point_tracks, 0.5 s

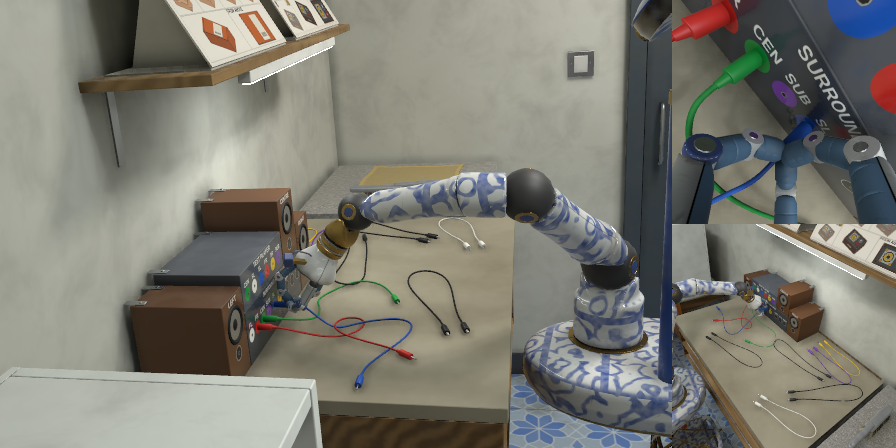R -98 166 1597, -55 76 34, -16 -50 85, 0, tips 0 -8 133, 4 4 130, -8 7 134. Base. Camera 687, -8 -95 -30
0: (319.0, 260.6, 1.556)
1: (287.5, 306.9, 1.588)
2: (286.5, 301.2, 1.605)
3: (0.000, -0.008, 0.133)
4: (0.004, 0.004, 0.130)
5: (-0.008, 0.007, 0.134)
base: (0.000, 0.000, 0.000)

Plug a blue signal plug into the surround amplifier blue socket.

0: (318.4, 261.0, 1.556)
1: (287.4, 310.9, 1.578)
2: (285.2, 297.8, 1.617)
3: (0.000, 0.017, 0.109)
4: (-0.020, -0.011, 0.101)
5: (0.021, -0.012, 0.098)
base: (0.000, 0.000, -0.001)
